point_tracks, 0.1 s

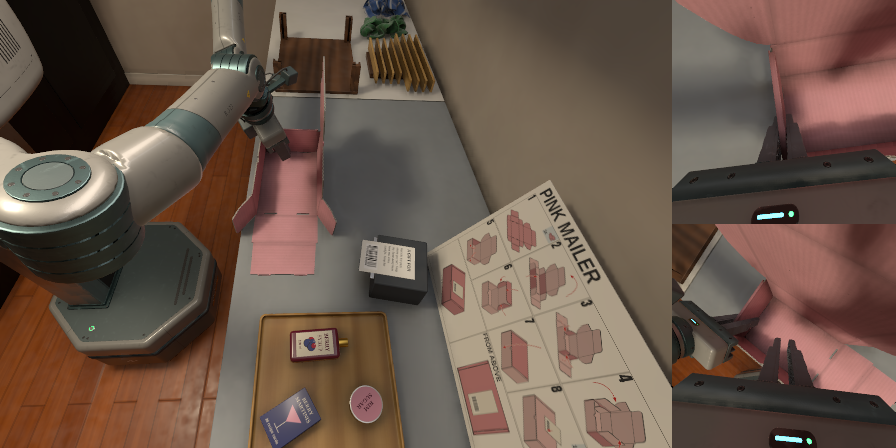R -130 -176 780, 12 25 96, 48 83 -28, 14. L -148 -225 937, 36 53 77, 3 82 -58, 9. Base. Camera 660, 6 -58 -81
0: (265.4, 123.3, 0.665)
1: (278.5, 145.3, 0.785)
2: (284.6, 155.9, 0.776)
10: (262.2, 113.0, 0.844)
11: (283.8, 149.1, 0.928)
12: (284.5, 142.3, 0.945)
base: (0.000, 0.000, 0.000)

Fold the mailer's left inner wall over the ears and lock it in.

0: (273.5, 116.4, 0.684)
1: (286.6, 138.3, 0.803)
2: (289.7, 148.7, 0.795)
10: (262.4, 114.0, 0.847)
11: (283.7, 150.0, 0.931)
12: (284.4, 143.4, 0.948)
